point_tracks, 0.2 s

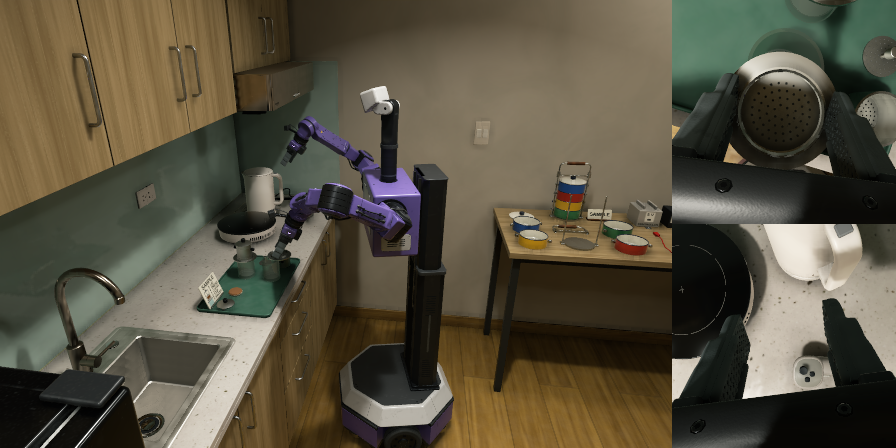R -236 -303 2172, -52 69 50, 33 -38 86, 55. L -219 100 1706, -47 80 36, 3 -40 92, 65. Base. Camera 1705, -2 -92 -39
0: (298.0, 140.6, 2.111)
1: (282.5, 162.1, 2.139)
2: (289.2, 158.0, 2.204)
10: (290.9, 223.9, 1.663)
11: (278.6, 244.5, 1.745)
12: (275.4, 254.6, 1.668)
base: (0.000, 0.000, 0.000)

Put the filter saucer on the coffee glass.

10: (290.9, 223.9, 1.663)
11: (278.5, 244.8, 1.743)
12: (275.5, 254.3, 1.669)
